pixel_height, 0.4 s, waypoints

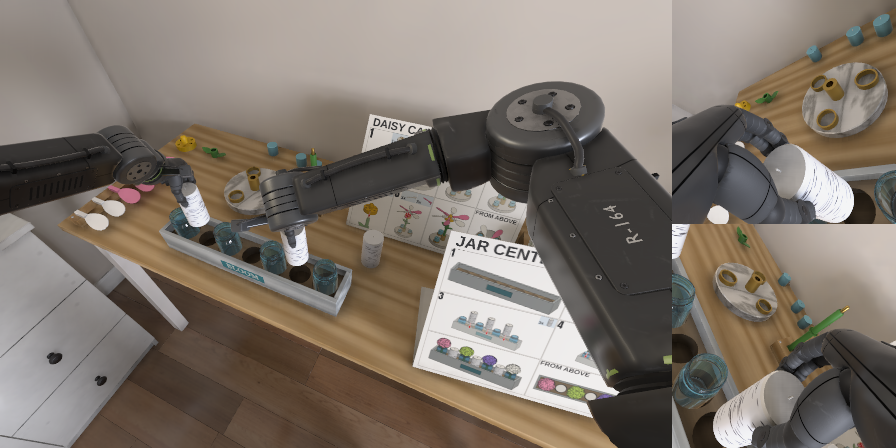R -85 475 392, 0 100 0, -11 0 99, 41, tips 13 11 105, 20 64 105, 5 65 105, -9 35 47, -18 35 43. L -327 474 498, 1 100 0, 11 0 -99, 41, tips 13 -12 105, 20 -66 106, 5 -66 105, -9 -36 47, -18 -35 42. Base. Head -6 49. Camera 675, 0 76 65, 100 0 0

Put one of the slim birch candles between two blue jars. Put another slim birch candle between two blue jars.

R294247142500500501485t501524495i498488498m500488497r500500500l500500500 L195211143500500499485t501476495i499512498m500512497r500501500l500500500 B500500500 E501500
